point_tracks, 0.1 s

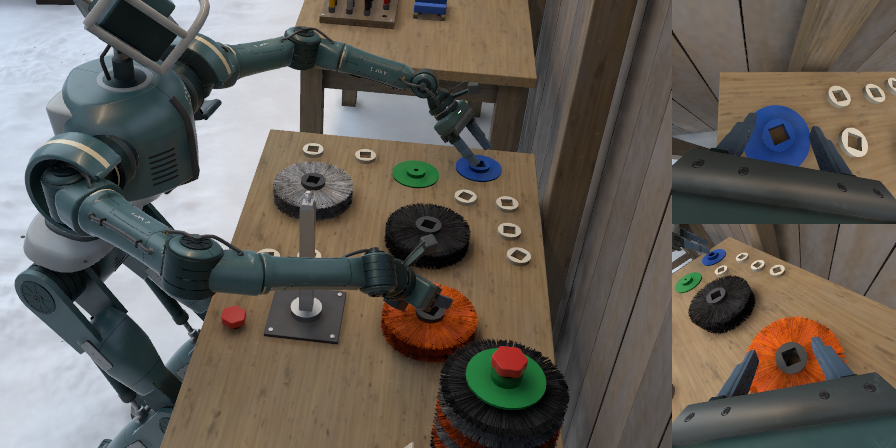R 168 123 1610, 49 20 85, 73 44 -52, 74. L 338 -169 2078, 63 76 15, -45 52 -73, 74. Base. Camera 1932, 3 -79 -62
0: (398.9, 280.7, 1.508)
1: (407.1, 277.9, 1.635)
2: (447.4, 302.8, 1.586)
10: (447.3, 111.9, 2.060)
11: (471.9, 160.8, 2.044)
12: (485.2, 142.4, 2.113)
base: (0.000, 0.000, 0.000)

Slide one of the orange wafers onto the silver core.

10: (447.4, 116.6, 2.073)
11: (471.9, 165.2, 2.056)
12: (485.1, 146.8, 2.125)
